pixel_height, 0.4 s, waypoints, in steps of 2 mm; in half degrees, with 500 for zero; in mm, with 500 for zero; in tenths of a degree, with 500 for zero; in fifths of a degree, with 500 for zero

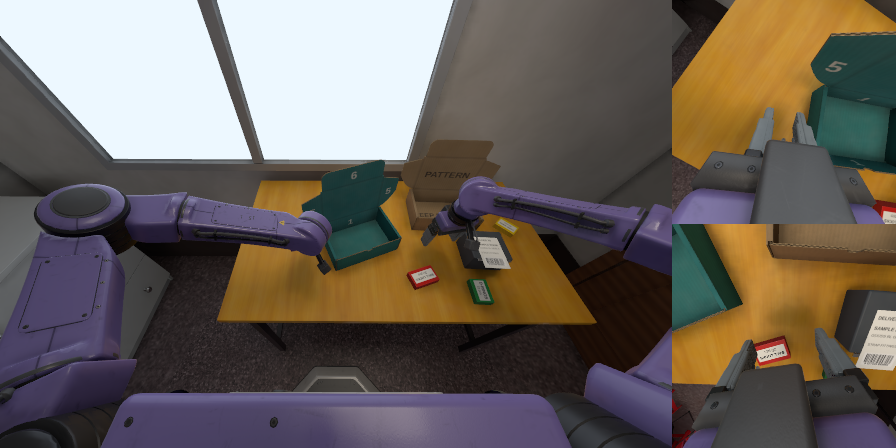R 317 567 390, -3 99 12, 98 1 19, 84. L -95 557 379, -20 84 50, 93 0 37, 29. Base. Head 0 52. Camera 1456, 0 79 62, 100 0 0

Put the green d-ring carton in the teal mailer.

R493276429487523498500 L303238449500500500500 B500500500
